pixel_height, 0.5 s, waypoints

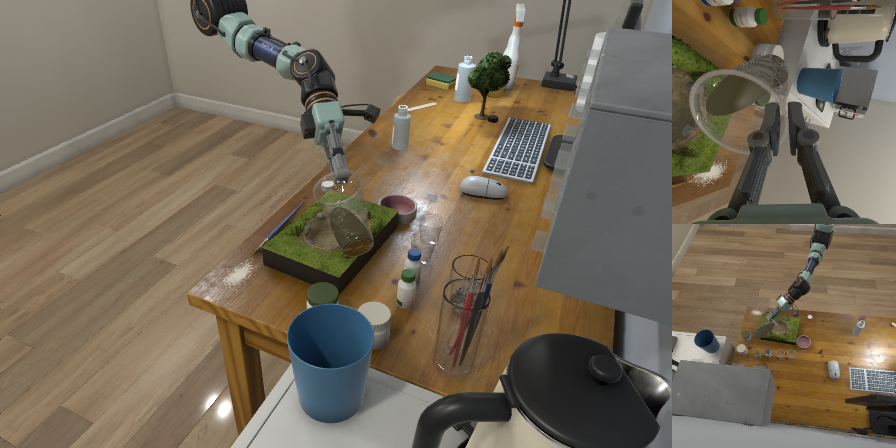R 9 433 783, 23 49 -84, 13 -87 -47, 7. Base. Camera 624, 0 57 82, 100 0 0

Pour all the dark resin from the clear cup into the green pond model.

R338175182490500497493 B500500500
